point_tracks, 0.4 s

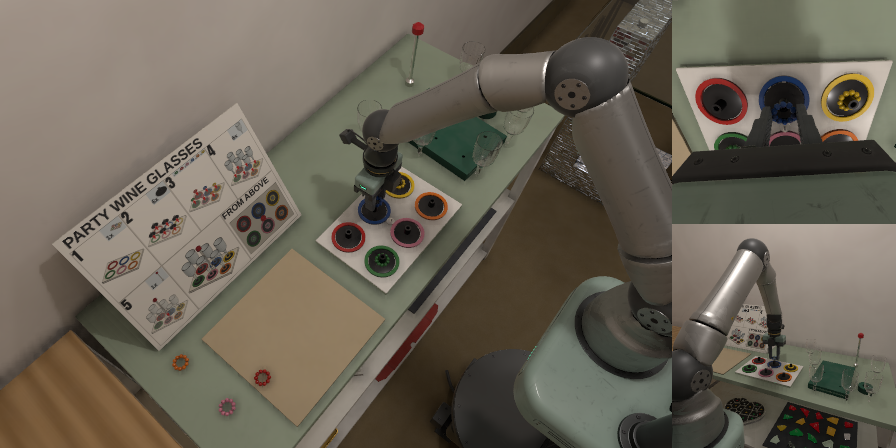R 89 -55 1111, 1 53 85, 60 -68 42, 30. Camera 976, -1 -53 -85
0: (378.3, 164.5, 1.009)
1: (368.2, 205.7, 1.101)
2: (381.0, 190.8, 1.122)

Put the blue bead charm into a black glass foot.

0: (377.2, 171.4, 1.029)
1: (368.5, 209.9, 1.122)
2: (378.7, 198.0, 1.139)
